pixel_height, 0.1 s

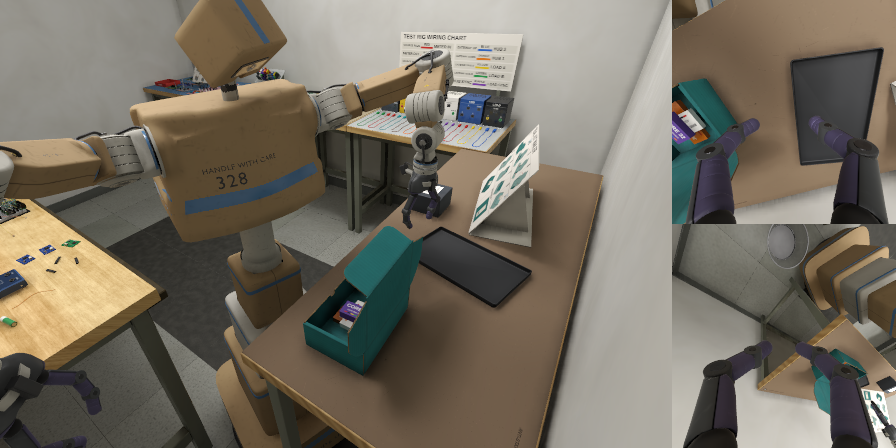R -372 487 259, 30 94 17, -4 -17 99, 27, tips 0 -22 146, 0 21 147. L 208 543 832, 0 100 0, 82 0 57, 58, tips 0 38 146, 0 -37 147. Base. Camera 719, -2 55 83, 100 5 0

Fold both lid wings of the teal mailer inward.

R082423232500500500499t500500500i500500500 L419218175500500500501i500500500 B500500502
